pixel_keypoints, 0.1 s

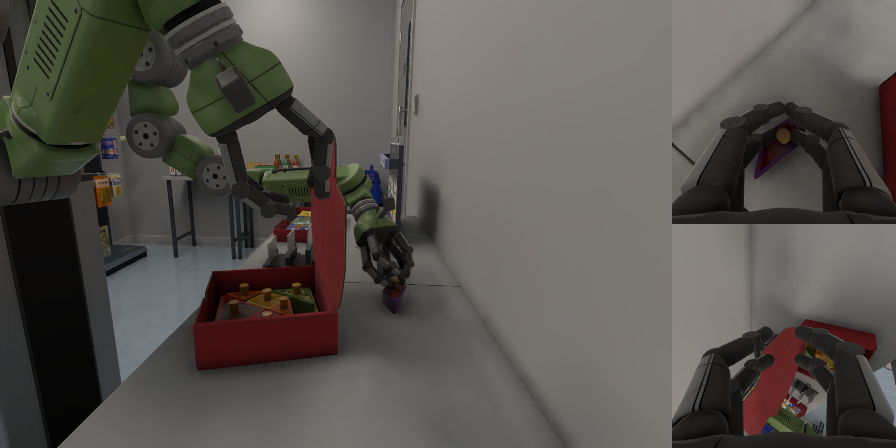R -39 -34 387, 44 76 48, -85 52 -5, 24, tips 18 -20 146, 18 20 147, -18 20 147, -18 -20 146. L 123 103 724, 35 79 -50, -89 10 -45, 0, tips 18 7 147, 18 -7 148, -18 -16 147, -18 16 147. Base. Camera 1083, 1 -97 -23

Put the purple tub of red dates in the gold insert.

R399293500482433500443469500t500500500i500500499m500500501r500500500 L537501499556574499564571498t500496497i500508495m500511497r500490497 B500500500
